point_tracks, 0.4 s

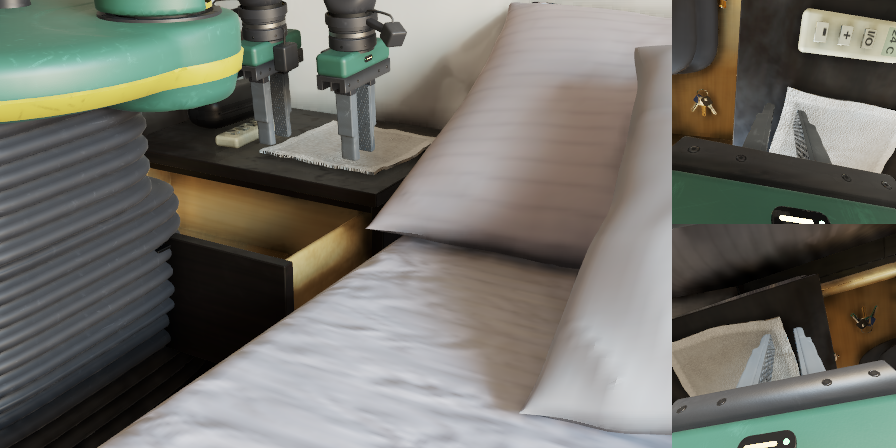R 31 -109 1289, 6 90 43, -58 39 -72, 28. L -91 -138 1368, 7 90 43, 56 -39 73, 28. Base. Camera 570, -1 -93 -37
0: (352.8, 62.3, 1.237)
1: (366.7, 139.9, 1.306)
2: (347.7, 151.0, 1.272)
10: (266.0, 52.1, 1.317)
11: (283.6, 126.0, 1.385)
12: (264.0, 136.0, 1.350)
base: (0.000, 0.000, 0.000)

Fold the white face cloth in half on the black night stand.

0: (352.1, 67.6, 1.245)
1: (365.9, 144.5, 1.314)
2: (347.1, 155.6, 1.279)
10: (268.1, 57.0, 1.323)
11: (285.4, 130.3, 1.392)
12: (266.0, 140.4, 1.357)
